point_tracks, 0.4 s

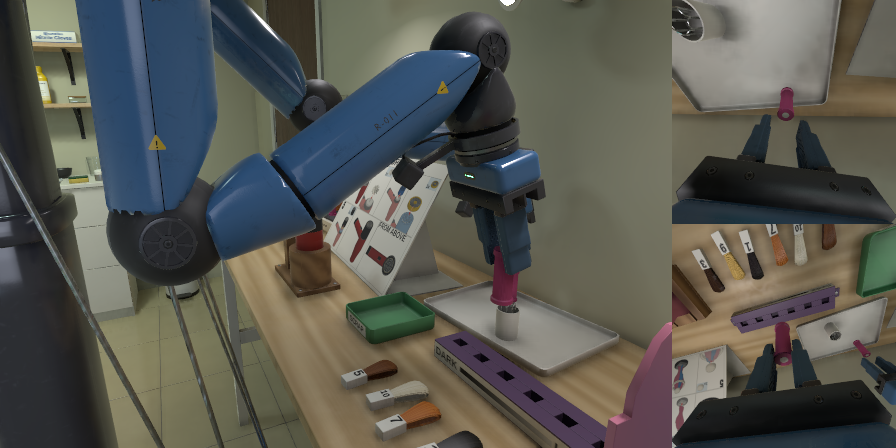R 195 36 478, 30 89 33, -30 -25 92, 24. L 346 59 806, 30 91 30, -19 -25 95, 37. Base. Camera 377, -3 -96 -26
0: (486.6, 155.4, 0.438)
1: (518.8, 260.9, 0.458)
2: (493.0, 248.7, 0.498)
10: (502.9, 196.2, 0.771)
11: (505.6, 249.2, 0.833)
12: (523.3, 258.5, 0.779)
base: (0.000, 0.000, 0.000)

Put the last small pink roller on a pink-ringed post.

0: (486.3, 155.8, 0.437)
1: (517.3, 260.8, 0.459)
2: (493.8, 249.7, 0.496)
10: (502.1, 201.8, 0.774)
11: (504.9, 254.2, 0.836)
12: (522.5, 263.8, 0.782)
